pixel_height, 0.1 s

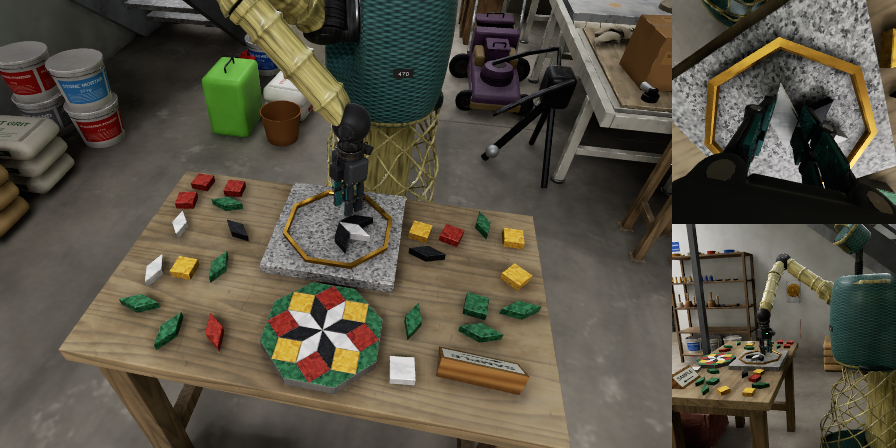R 35 770 889, -1 100 0, 57 1 -82, 34. Base. Camera 852, 0 69 72, 100 -1 0

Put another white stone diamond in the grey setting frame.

R348203077500500500490 B500500500
